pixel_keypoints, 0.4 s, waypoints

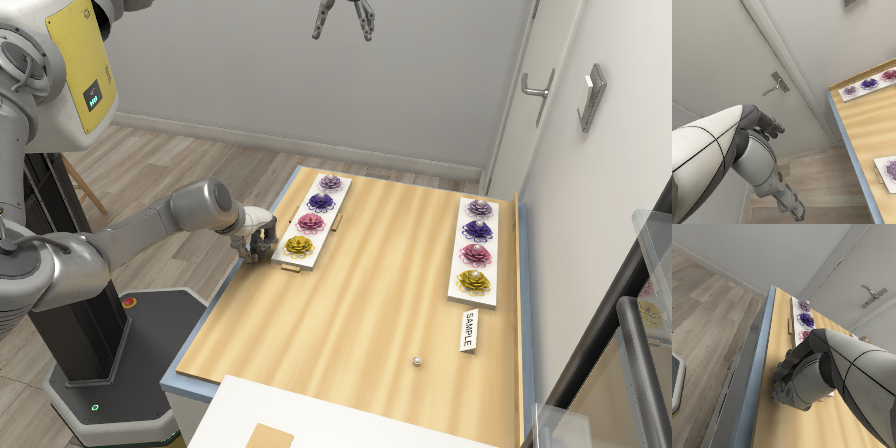R -169 61 972, -1 77 64, 56 -53 64, 8, tips 16 36 135, 26 58 136, 7 63 136, -11 43 71. L 14 -448 1117, -1 77 64, -100 4 -8, 104, tips 9 10 133, 25 -112 135, 6 -113 135, -11 -113 131. Base. Camera 702, 1 -77 -64

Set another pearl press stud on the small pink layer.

R428434496429509500437503493t501506498i499500499m500497499r500500497 L506139500 B500500500
